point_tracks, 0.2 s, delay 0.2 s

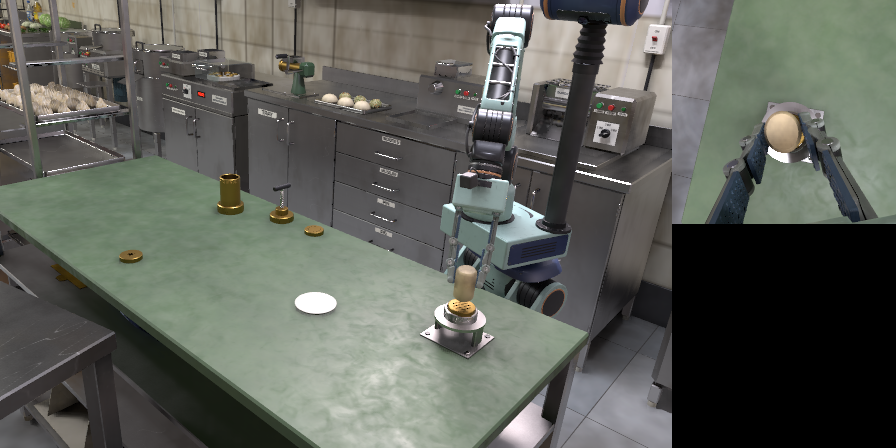R 245 94 1103, -18 98 -2, -95 -17 27, 39. Base. Camera 644, 4 -92 -39
0: (476.7, 210.4, 1.105)
1: (481.4, 276.2, 1.095)
2: (449.9, 270.3, 1.111)
base: (0.000, 0.000, 0.000)

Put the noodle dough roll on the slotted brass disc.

0: (475.2, 218.6, 1.112)
1: (479.6, 284.0, 1.102)
2: (448.9, 278.1, 1.118)
